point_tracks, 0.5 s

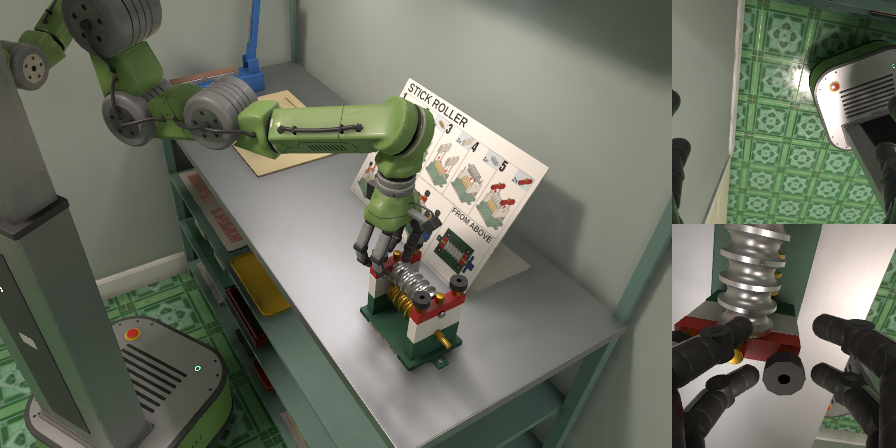R 89 58 956, -2 77 63, -72 43 -55, 37, tips 19 -27 146, 18 26 147, -18 26 146, -18 -26 146. L -595 -401 1496, -2 77 63, 63 50 -60, 126, tips 18 74 147, 18 -74 147, -18 -74 147, -18 74 147. Base. Camera 809, 2 -77 -63
0: (392.6, 201.2, 0.880)
1: (397.6, 249.4, 0.971)
2: (375.4, 264.8, 0.940)
3: (0.019, -0.027, 0.146)
4: (0.018, 0.026, 0.147)
5: (-0.018, 0.026, 0.146)
6: (-0.018, -0.026, 0.146)
10: (102.5, 29.4, 1.420)
11: (124.4, 83.4, 1.452)
12: (103.3, 64.8, 1.539)
13: (0.018, 0.074, 0.147)
14: (0.018, -0.074, 0.147)
15: (-0.018, -0.074, 0.147)
16: (-0.018, 0.074, 0.147)
base: (0.000, 0.000, 0.000)

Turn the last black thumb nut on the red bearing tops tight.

0: (392.7, 201.1, 0.880)
1: (395.5, 250.7, 0.969)
2: (377.9, 263.2, 0.943)
3: (0.019, -0.023, 0.145)
4: (0.018, 0.021, 0.146)
5: (-0.018, 0.022, 0.145)
6: (-0.018, -0.022, 0.145)
10: (102.5, 29.4, 1.419)
11: (124.4, 83.4, 1.452)
12: (103.3, 64.8, 1.539)
